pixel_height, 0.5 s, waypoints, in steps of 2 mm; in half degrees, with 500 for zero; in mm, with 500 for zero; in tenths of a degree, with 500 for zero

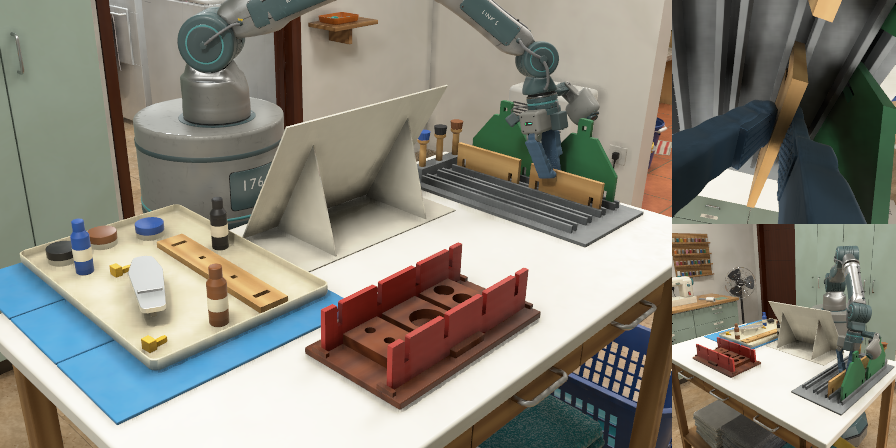R 463 590 1564, 19 96 -20, 73 0 68, 8. Base. Camera 1513, 0 41 91, 100 1 0

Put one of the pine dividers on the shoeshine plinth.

R551158482500500500492 B500500500
